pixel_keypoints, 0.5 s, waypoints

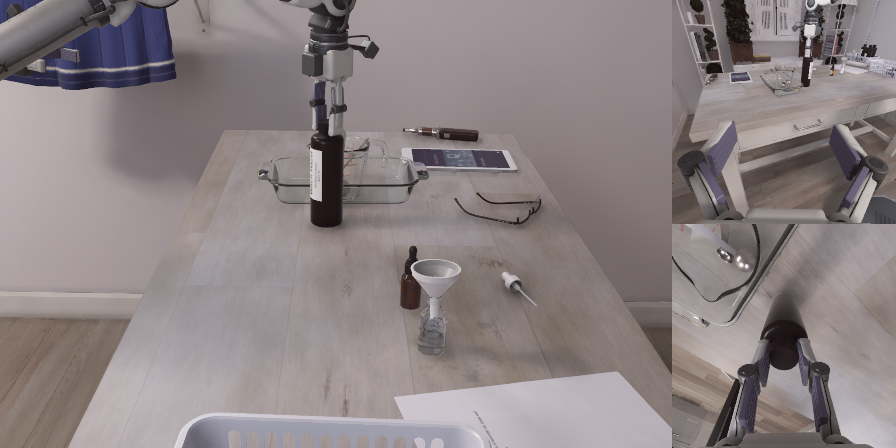R -14 -174 1399, -2 92 39, 67 31 -68, 29. L -596 -353 1747, 92 23 -32, -39 37 -84, 96. Camera 1452, 1 -92 -39

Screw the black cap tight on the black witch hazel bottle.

R504242479498346471507348488 L184244500209265500244249500
